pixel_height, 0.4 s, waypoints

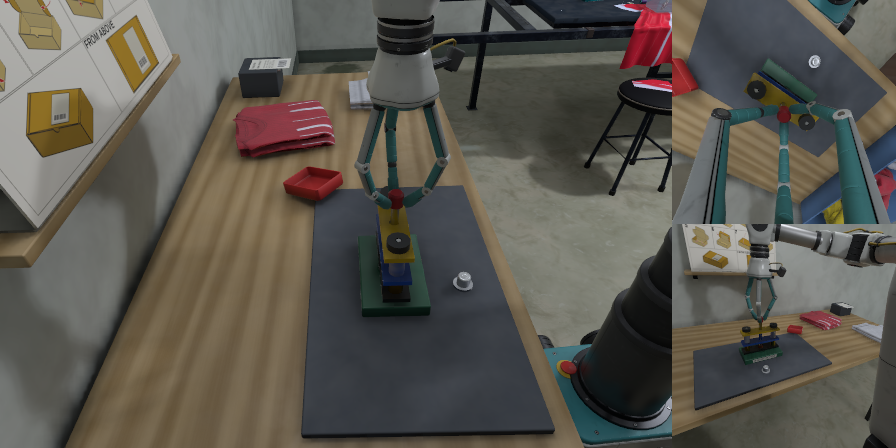R 68 369 496, 0 100 0, 8 0 -100, 19, tips 0 -16 199, 14 8 199, -14 8 199. Camera 542, -2 64 77, 100 4 0

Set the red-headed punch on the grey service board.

R396180200500500500484t500509497i489494496m511494496
